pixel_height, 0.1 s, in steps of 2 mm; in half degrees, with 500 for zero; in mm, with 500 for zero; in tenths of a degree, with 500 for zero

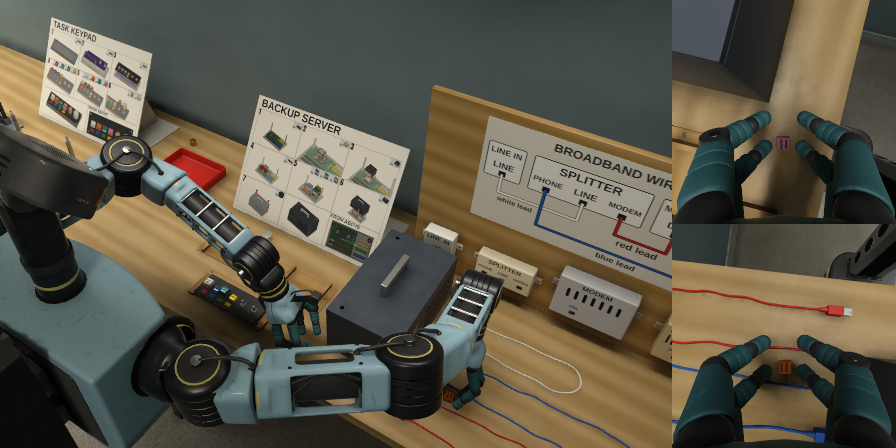R 210 1030 626, -18 91 -37, -90 -1 44, 26, tips 19 -21 131, 19 21 131, -19 21 131, -19 -22 131. L -67 1030 755, 38 91 -13, -33 0 -94, 26, tips 19 21 131, 19 -21 131, -19 -21 131, -19 21 131. Base. Camera 1872, 0 69 73, 100 0 0

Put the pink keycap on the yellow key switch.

R448392421t500500500i500501500m500500500r500500500 L304339415500500500499t500500500i500500500m500500500r500501500 B500500500
